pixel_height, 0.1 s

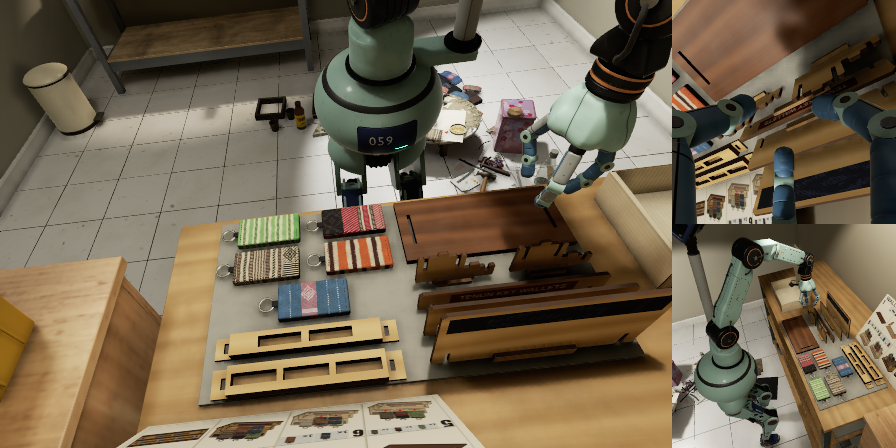R 266 421 407, -15 99 0, 50 8 -86, 50, tips 0 -33 147, 28 16 146, -28 16 146. Base. Camera 612, -6 76 64, 100 8 0

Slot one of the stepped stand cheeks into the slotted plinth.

R570197170496528490501t500500500i500500500m500500500 B500500500
